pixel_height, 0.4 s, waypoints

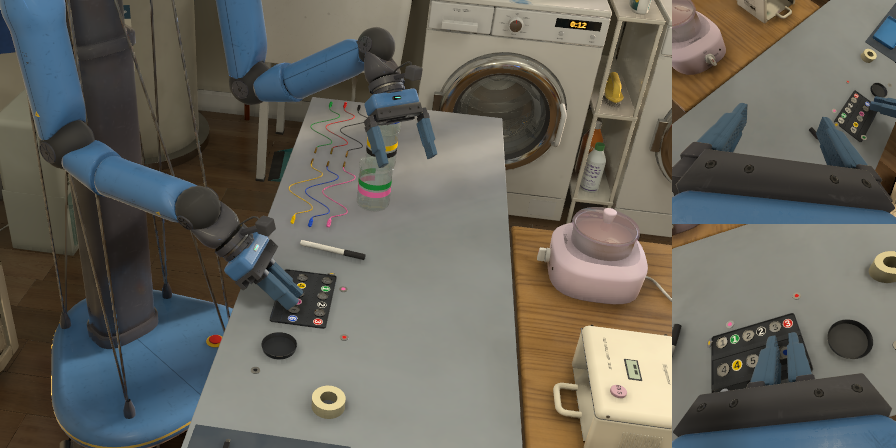R -26 928 1140, 73 66 -19, -26 0 -97, 15. L 179 776 1391, 30 69 -66, -91 0 -41, 94. Camera 967, 3 56 83, 100 -6 0

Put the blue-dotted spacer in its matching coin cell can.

R293300024500499499497 L406154190
